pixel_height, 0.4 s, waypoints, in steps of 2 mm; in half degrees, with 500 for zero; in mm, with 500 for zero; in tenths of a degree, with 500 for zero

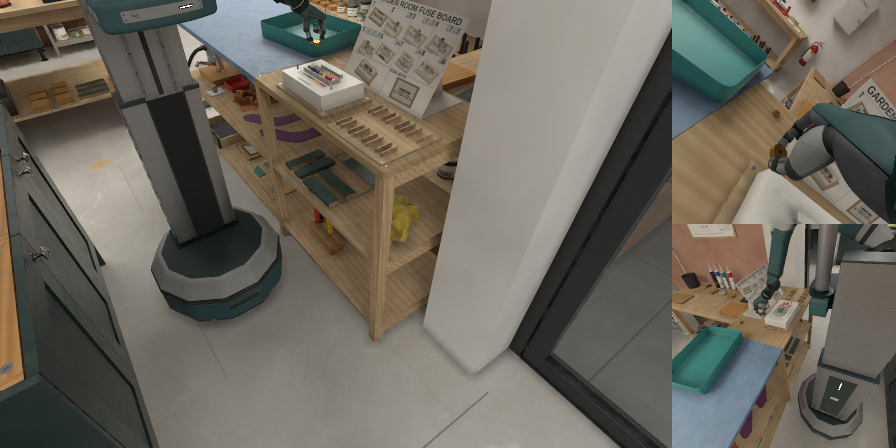R -88 502 1506, 1 100 1, 83 -2 56, 9, tips 15 31 124, 16 65 125, 7 45 63. Base. Camera 1486, -2 68 73, 100 3 0

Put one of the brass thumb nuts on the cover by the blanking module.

R299051488499509501491t501510497i501490497m500500500 B499500500
